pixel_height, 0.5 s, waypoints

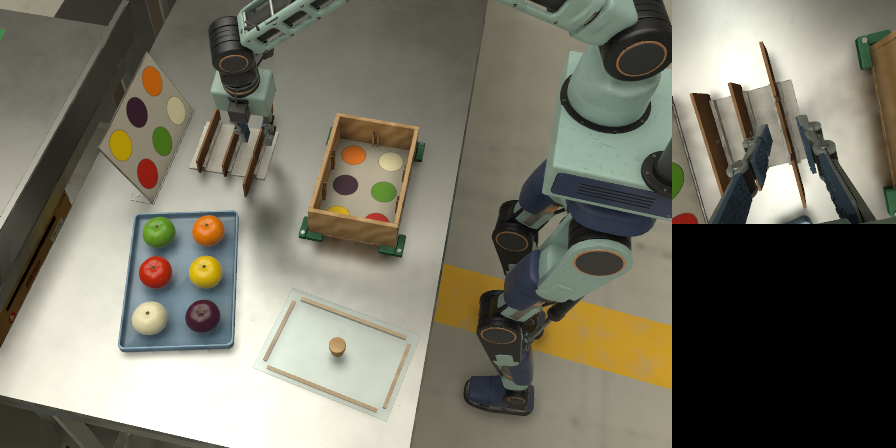R -149 1103 930, 4 98 20, 98 0 -19, 34. Base. Camera 1174, 0 84 55, 100 0 0

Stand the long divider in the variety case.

R257140046500500500500
